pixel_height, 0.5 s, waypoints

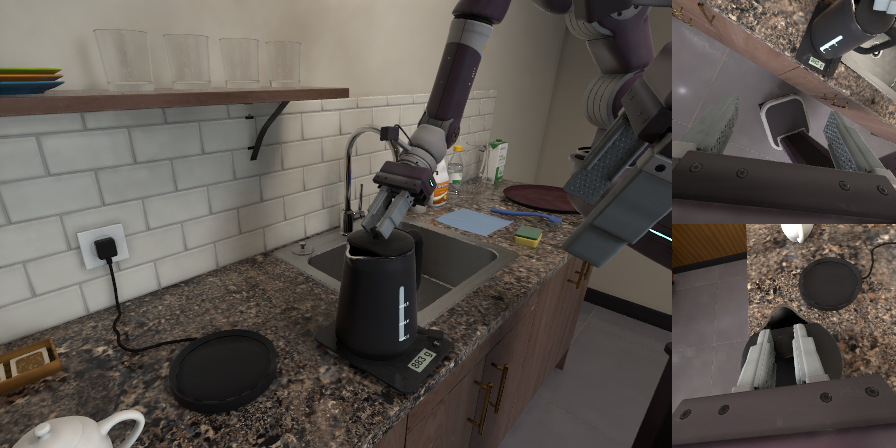R 70 242 593, -54 65 -53, -70 1 71, 23. L 206 103 287, -26 91 32, 46 -17 87, 94. Camera 489, 0 37 93, 100 0 0

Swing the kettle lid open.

R378218259499500501494 L586211386
